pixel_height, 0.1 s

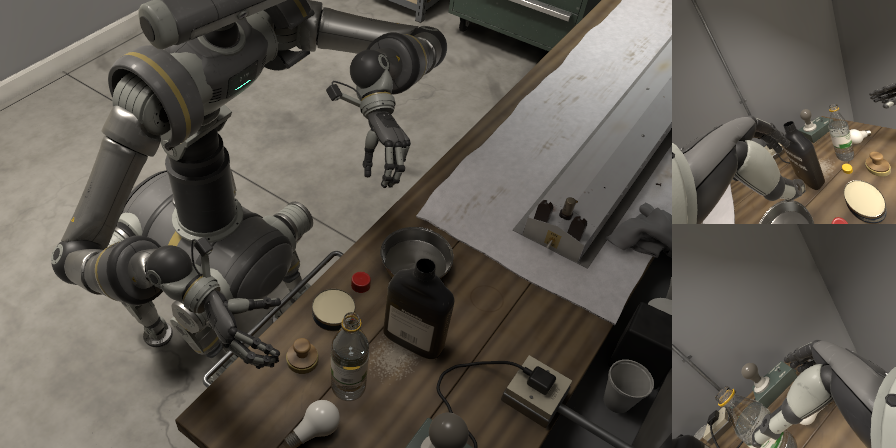R -89 906 615, 96 27 3, 3 1 -100, 81, tips 13 -10 103, 18 89 104, 3 90 105, -11 90 102, -24 88 86. L 84 847 906, -16 86 -48, -55 32 77, 46, tips 13 -12 105, 20 -70 105, 5 -70 105, -8 -34 55, -18 -33 49. Camera 1106, 1 73 68, 100 -1 0

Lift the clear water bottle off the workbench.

R282339167500494497500 L368203223504512486503t499503500i500501500m500501500r500500500l501501501
